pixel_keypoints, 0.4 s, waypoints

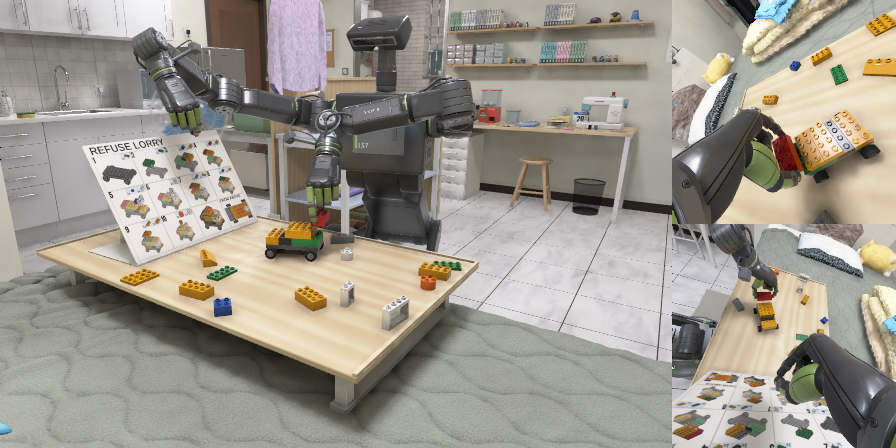R -356 -231 1212, 5 79 61, 63 45 -63, 0, tips 16 39 122, 17 52 123, 6 44 72, -10 40 64, -21 39 58. L -43 -24 1148, 1 95 30, 18 -30 94, 38, tips 15 -11 124, 15 -83 126, 6 -45 62, -10 -43 56, -22 -42 51. Base. Camera 529, 0 -96 -29

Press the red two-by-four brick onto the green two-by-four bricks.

R369336468376398478382404475t499494502i499510503m500500502r500500502l500500502 L480409500482480494479488506t502471494i503530494m500500500r500501500l501501500 B500500500
